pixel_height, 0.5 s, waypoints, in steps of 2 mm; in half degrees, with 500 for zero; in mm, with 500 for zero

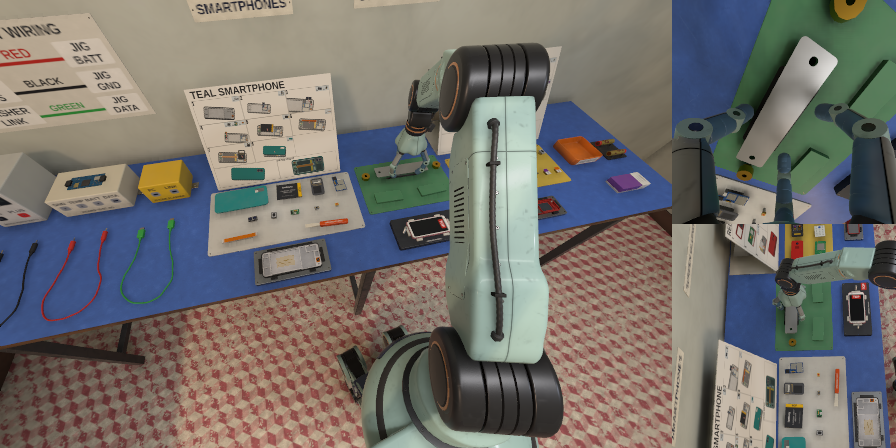R 228 628 623, 0 100 0, 20 0 -98, 78, tips 0 -47 147, 41 24 147, -41 24 147. Camera 1490, 0 85 53, 100 0 0

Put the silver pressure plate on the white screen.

R401170422500500500499t500500500i501500500m500500500
